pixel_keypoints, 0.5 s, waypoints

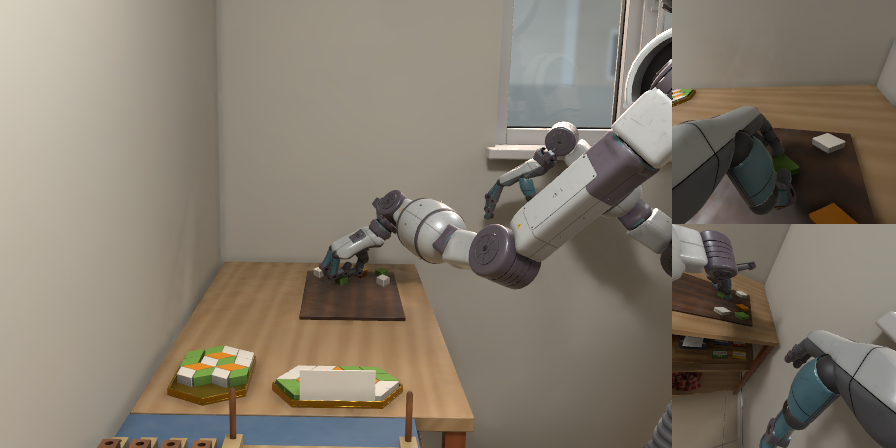R 497 -22 2056, -1 98 20, -83 -12 55, 119, tips 21 -14 152, 30 130 154, 6 130 155. L 13 148 1992, -18 84 52, 88 -9 47, 13, tips 24 -33 133, 26 -79 136, 9 -55 93. Base. Camera 1384, 1 -98 -20

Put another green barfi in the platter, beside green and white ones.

R677424500698491500651482500t500500500 L512515495507569494500571497t501492497i501508496m500501492 B500499500
